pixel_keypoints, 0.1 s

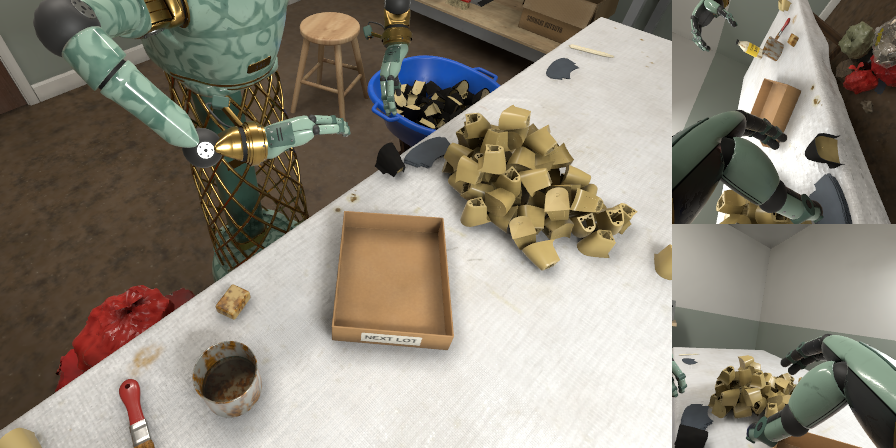R -23 -150 738, 50 -7 86, 85 -17 -50, 68, tips 13 -1 104, 18 80 105, 3 80 105. L 131 -278 997, 24 73 63, 31 -68 67, 72, tips 13 3 104, 18 -81 106, 4 -82 105. Camera 716, 0 -65 -76

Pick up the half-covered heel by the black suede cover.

R452363512473377510518346503t500500500i500500500m500500500 L543247500561310497545341496t500500500i500500500m500500500
